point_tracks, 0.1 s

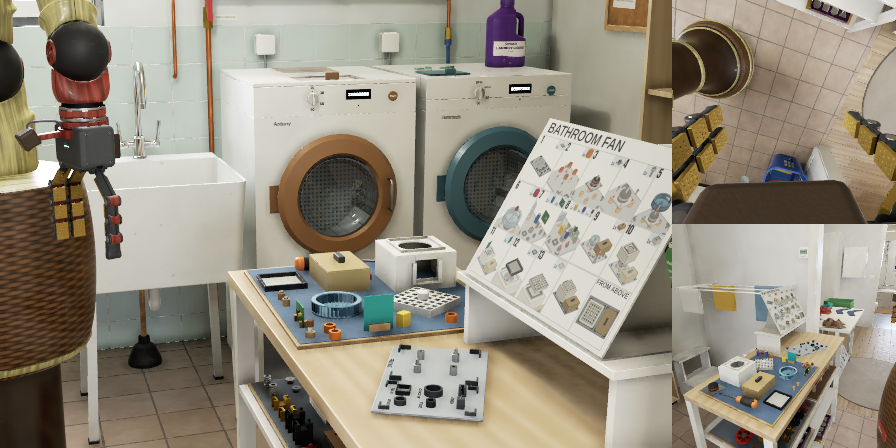R -351 34 1391, 0 97 24, 62 19 -76, 132. Base. Camera 616, 0 -97 -24
0: (85.0, 164.4, 1.363)
1: (68.3, 236.4, 1.449)
2: (113.9, 258.5, 1.333)
base: (0.000, 0.000, 0.000)

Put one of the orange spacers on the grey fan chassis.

0: (86.0, 165.0, 1.362)
1: (69.1, 236.8, 1.448)
2: (114.7, 259.2, 1.333)
base: (0.023, -0.050, 0.000)
